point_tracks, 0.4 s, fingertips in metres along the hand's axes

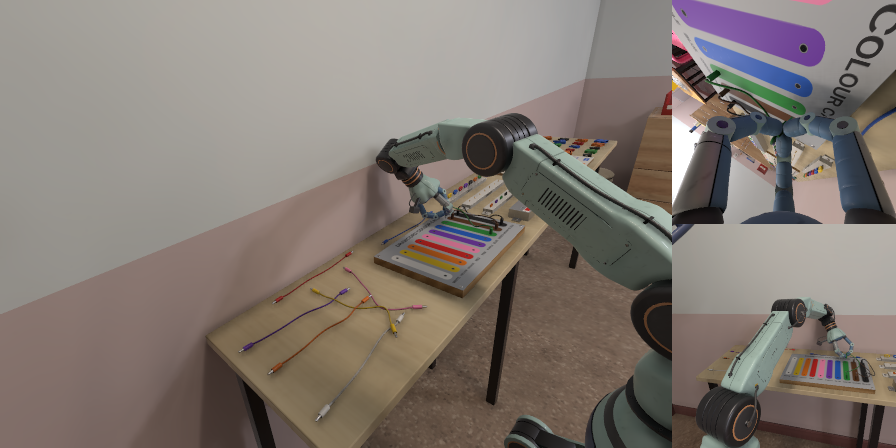R 337 -33 1040, 71 63 33, -30 -16 94, 5, tips 0 -11 133, 7 4 132, -10 6 133. Base. Camera 495, -9 -90 -42
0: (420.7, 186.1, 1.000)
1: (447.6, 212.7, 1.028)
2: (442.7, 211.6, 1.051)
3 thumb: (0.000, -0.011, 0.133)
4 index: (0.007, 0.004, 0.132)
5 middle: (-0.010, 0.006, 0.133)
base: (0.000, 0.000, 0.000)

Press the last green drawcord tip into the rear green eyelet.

0: (422.5, 188.8, 1.011)
1: (447.8, 216.5, 1.038)
2: (443.8, 215.8, 1.057)
3 thumb: (0.000, -0.005, 0.128)
4 index: (0.007, 0.003, 0.132)
5 middle: (-0.002, -0.001, 0.126)
